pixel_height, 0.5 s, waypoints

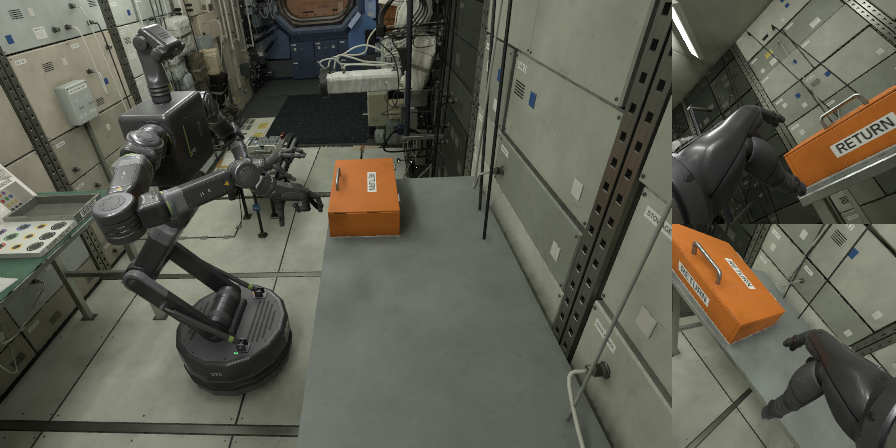R -151 607 988, 16 98 7, 92 -18 35, 96, tips 15 -12 123, 24 105 125, 6 107 126, -10 40 66, -22 39 59. L -205 674 1470, 90 44 -6, -43 90 3, 96, tips 15 12 123, 24 -105 125, 7 -106 126, -10 -40 66, -22 -39 60. Base. Camera 797, -4 55 84, 100 7 0

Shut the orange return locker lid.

R298213194500500500500t500500500i500501500m500500500r500500500l501500500 L296165127t500499500i500498500m500501500r500500500l500500500 B500500500
